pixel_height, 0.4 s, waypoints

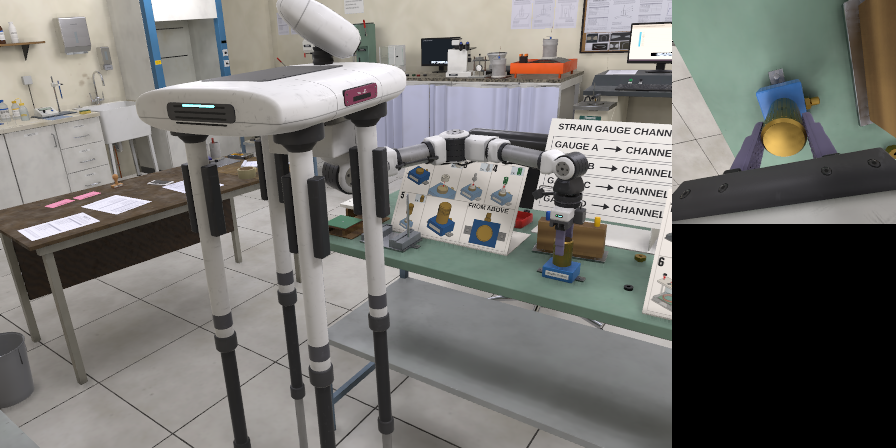R 569 611 1340, 0 100 0, 64 0 77, 48. Base. Camera 696, -2 35 94, 100 7 0

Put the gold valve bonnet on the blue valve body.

R562247083500487500515 B500500500
